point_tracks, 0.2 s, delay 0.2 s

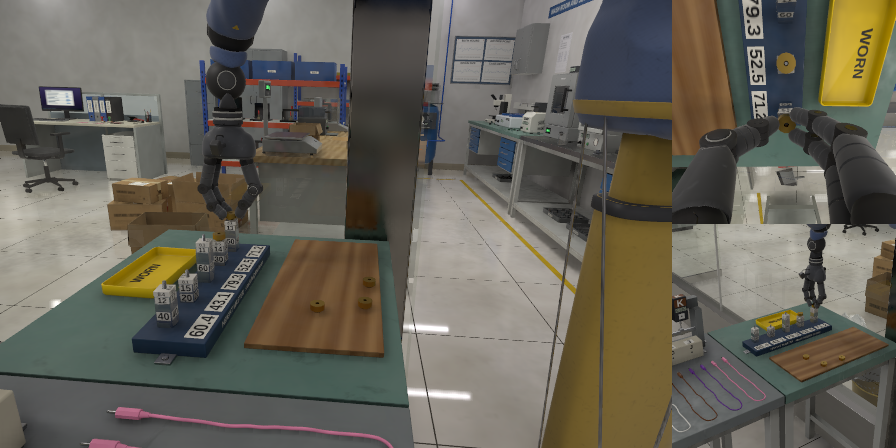R -226 -34 901, -3 95 30, -99 -7 13, 12, tips 0 -18 177, 15 17 178, -15 17 178. Base. Camera 373, 3 -95 -31
0: (228.5, 152.2, 0.865)
1: (238.3, 208.0, 0.899)
2: (224.1, 206.9, 0.904)
3: (0.000, -0.018, 0.177)
4: (0.015, 0.017, 0.178)
5: (-0.015, 0.017, 0.178)
base: (0.000, 0.000, 0.000)

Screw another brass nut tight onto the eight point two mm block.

0: (228.0, 152.0, 0.863)
1: (232.8, 208.5, 0.893)
2: (227.9, 206.4, 0.907)
3: (0.000, -0.004, 0.171)
4: (0.015, 0.008, 0.174)
5: (-0.015, 0.005, 0.173)
base: (0.000, 0.000, -0.001)
